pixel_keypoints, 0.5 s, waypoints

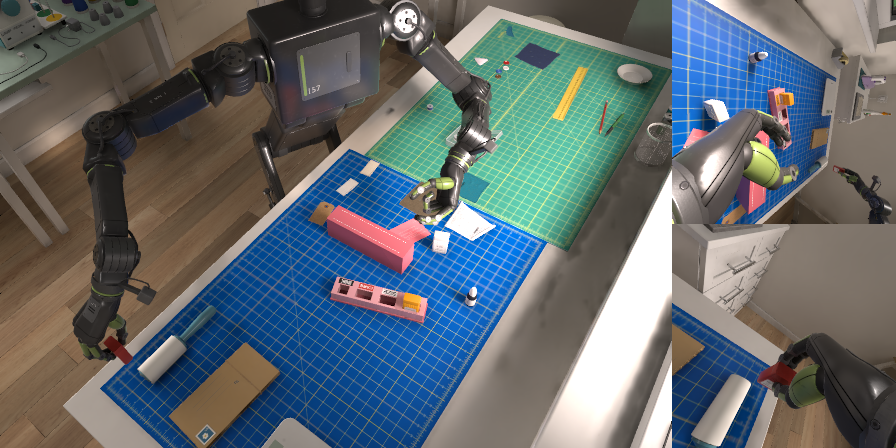R -456 253 1071, 5 63 78, -60 64 -48, 16, tips 15 31 124, 24 62 125, 6 62 125, -9 41 58, -21 40 53. L 190 -40 1199, -90 35 -24, -31 -93 -20, 36, tips 15 -21 124, 24 -72 125, 6 -72 125, -10 -40 66, -22 -39 60. Base. Camera 1102, -5 -63 -77

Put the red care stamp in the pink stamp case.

R317606514338645510332656516t502517495i499492497m500492497r499503498l500502498 L638440503591447503599485504t500500500i500500500m500499500r500500500l500500500 B500500500
